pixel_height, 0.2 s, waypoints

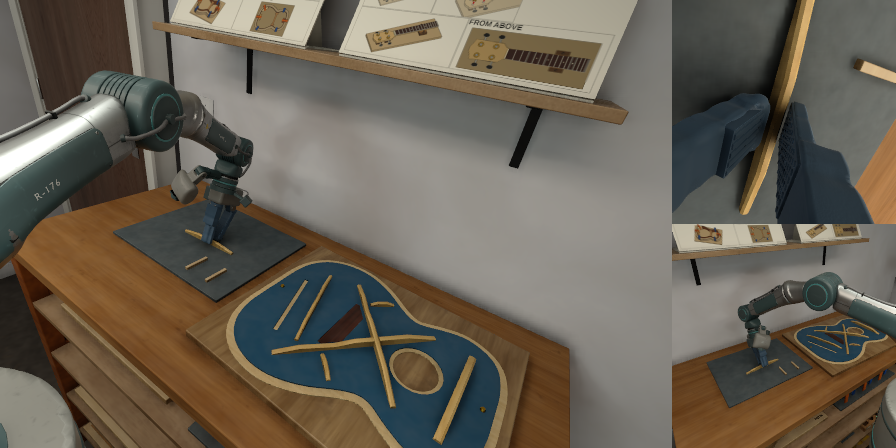R -273 520 792, -19 92 -35, -46 -39 -80, 12. Base. Camera 548, 7 47 88, 99 -14 0

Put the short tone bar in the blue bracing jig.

R208240019 B500500500
